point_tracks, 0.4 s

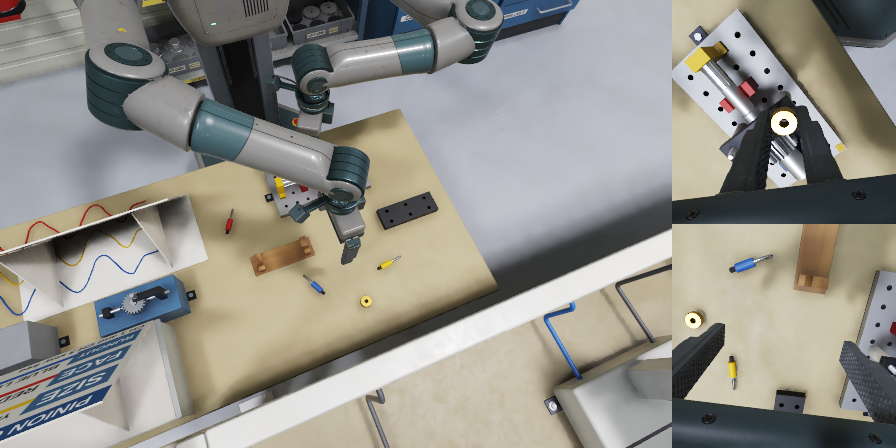R -2 18 852, -6 37 93, -37 -87 33, 122. L -59 -191 969, -6 37 93, 14 -92 38, 26. Camera 942, 6 -38 -93
0: (338.0, 208.9, 0.741)
1: (346.6, 260.6, 0.829)
2: (322.6, 203.4, 0.875)
10: (311.5, 115.5, 0.858)
11: (312.9, 138.2, 0.978)
12: (309.8, 153.9, 0.960)

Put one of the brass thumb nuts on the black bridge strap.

0: (338.1, 208.9, 0.741)
1: (346.6, 260.6, 0.829)
2: (322.6, 203.5, 0.875)
10: (311.8, 120.3, 0.874)
11: (312.3, 146.4, 0.989)
12: (311.0, 153.1, 0.981)
